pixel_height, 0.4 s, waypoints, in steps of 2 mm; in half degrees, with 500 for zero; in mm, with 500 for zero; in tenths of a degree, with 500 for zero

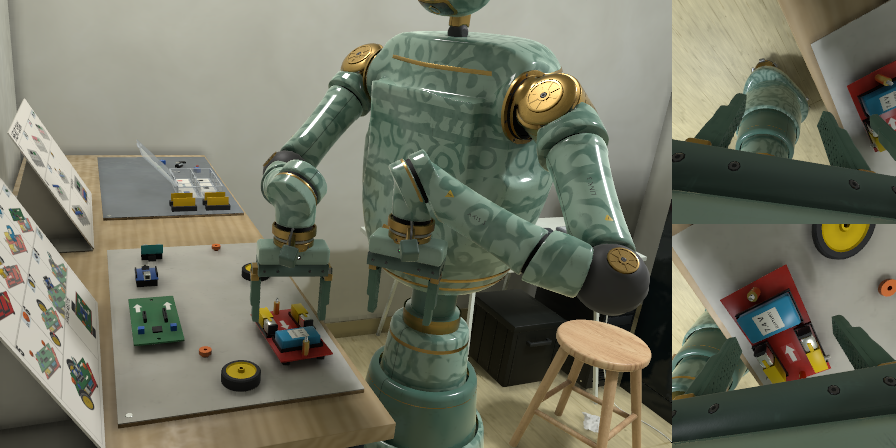R -36 479 915, 0 100 -1, -98 0 -20, 98. L 138 438 872, 0 100 0, -94 0 35, 78. Base. Camera 1410, 3 33 94, 100 -9 0

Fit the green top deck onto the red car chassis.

R255301469501579499500 L399309486 B500500500
